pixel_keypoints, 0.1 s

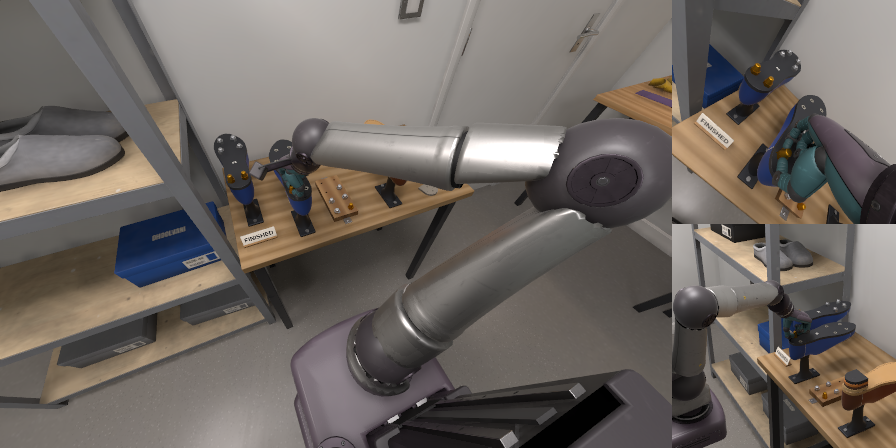R -108 -83 642, 1 61 79, -53 -67 52, 4, tips 18 33 106, 19 61 108, 7 44 67, -10 40 60, -21 40 54. Base. Camera 627, 0 -61 -79

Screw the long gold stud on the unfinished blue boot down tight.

R450395500458455503459449499t501507496i502490495m500500497r500501497l500501498 B500500500
